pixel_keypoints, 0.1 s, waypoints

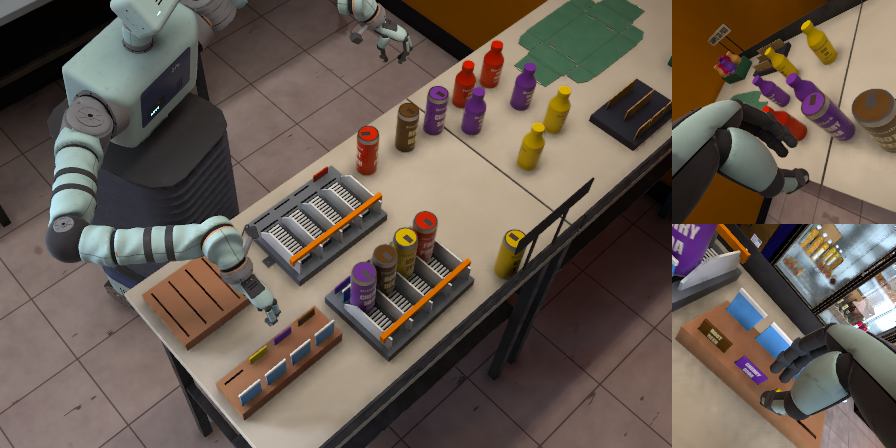R -145 180 1569, 2 57 82, 68 60 -42, 19, tips 12 24 104, 20 55 106, 5 55 106. L 137 -400 1849, 0 57 82, -100 5 -3, 23, tips 13 -22 104, 20 -57 105, 5 -57 105. Base. Camera 1511, 0 -57 -82

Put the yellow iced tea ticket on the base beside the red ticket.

R417620488419656488429670489t500500500i500500500m500500500 L559193500549252500563251500t500501500i500500500m499500500 B500500501
